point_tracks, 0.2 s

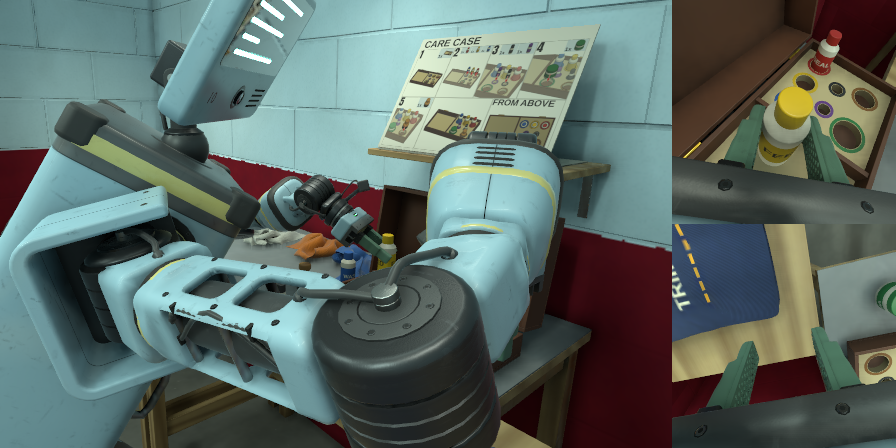R 172 137 575, -2 97 26, -67 -21 71, 51. L 112 64 1042, 77 62 -15, -36 23 -90, 36. Base. Camera 477, 3 -97 -25
0: (489.5, 241.3, 0.544)
1: (506.4, 349.2, 0.550)
2: (454.0, 326.9, 0.600)
10: (343.9, 218.3, 1.061)
11: (383.3, 256.5, 1.017)
12: (390.2, 249.1, 1.068)
base: (0.000, 0.000, 0.000)

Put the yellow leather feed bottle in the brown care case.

0: (489.5, 241.5, 0.544)
1: (506.3, 349.4, 0.550)
2: (453.9, 327.0, 0.600)
10: (357.5, 225.1, 1.029)
11: (400.5, 263.3, 0.993)
12: (404.9, 256.1, 1.038)
